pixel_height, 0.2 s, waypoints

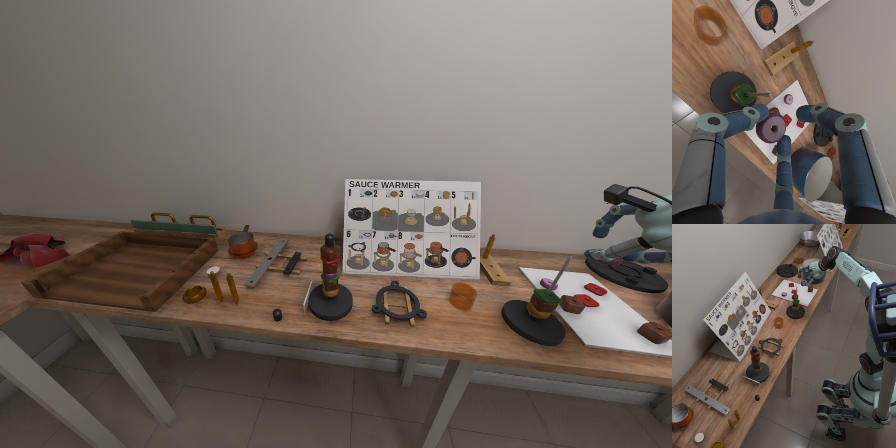R 499 230 343, 11 76 65, 89 -36 27, 38, tips 0 -29 147, 21 12 145, -24 14 146. Base. Camera 478, 0 47 88, 100 0 0

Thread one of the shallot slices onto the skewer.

R600247248499500501485t500502499i501500500m502497499 B500500500
